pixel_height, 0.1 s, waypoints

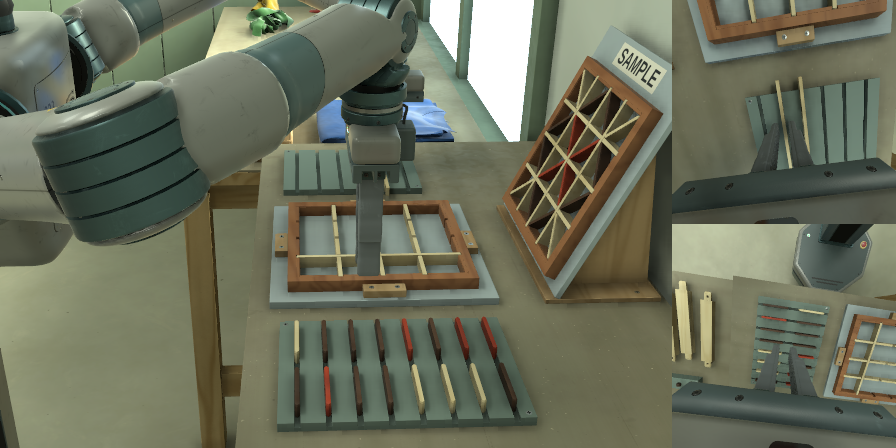R 38 445 840, 0 100 0, -4 0 100, 18. L 91 573 1468, 0 100 0, -100 0 -4, 18. Camera 602, 0 43 90, 100 0 0

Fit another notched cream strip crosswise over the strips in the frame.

R367258156500500500500 L381163014499501500500
